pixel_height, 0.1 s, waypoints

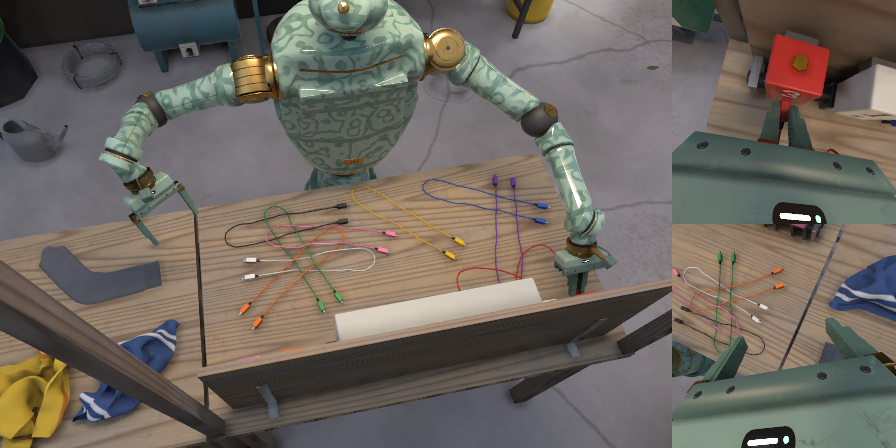R -408 1056 597, 37 86 -36, -69 0 -72, 110. L 621 1236 491, 11 82 -56, -98 0 -20, 13. Base. Camera 1320, -1 87 49, 100 1 0

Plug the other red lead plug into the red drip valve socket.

R173224264 L575290083498501499488 B500500499
